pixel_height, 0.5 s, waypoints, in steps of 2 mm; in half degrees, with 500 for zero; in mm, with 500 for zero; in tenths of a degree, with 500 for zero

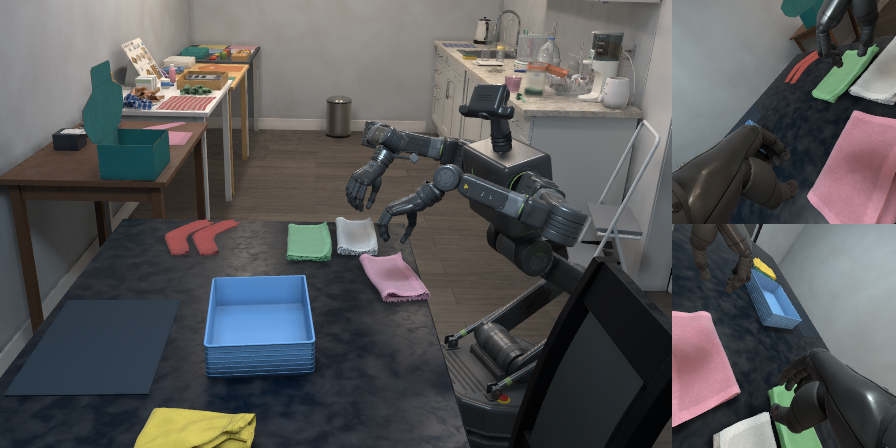R 104 699 1908, -14 99 -4, -67 -13 -73, 26, tips 15 26 125, 21 67 125, 4 67 125, -13 68 121, -28 70 109. L 178 699 1669, -13 99 -4, 97 12 -22, 27, tips 15 -26 124, 21 -68 125, 4 -68 125, -12 -69 122, -28 -70 109. Base. Camera 1632, 1 37 93, 100 -2 0

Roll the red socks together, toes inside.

R363205466500500500500t500500500i500499500m500500500r500499500l500500500 L394236466500500500501t500500500m500500500r500500500l500501500 B506371553
